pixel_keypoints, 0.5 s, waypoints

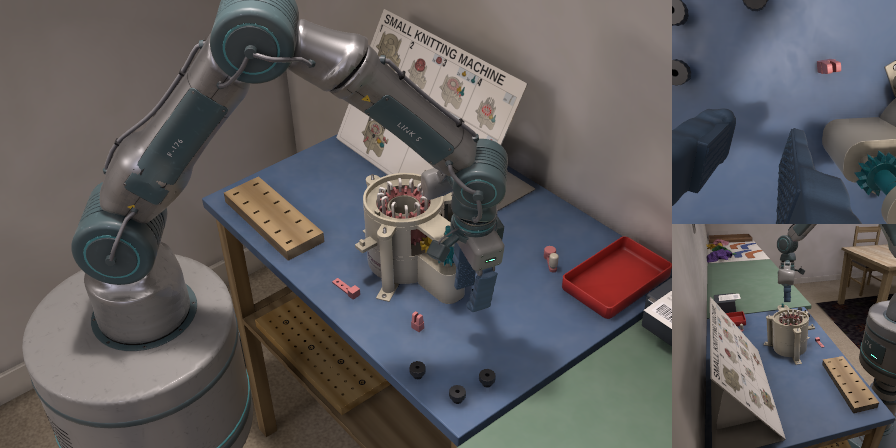R 210 96 1492, 2 67 74, -34 -69 64, 36. Base. Camera 1160, -8 -77 -63

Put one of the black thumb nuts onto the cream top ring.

R655614483656700487623678474 B500500500
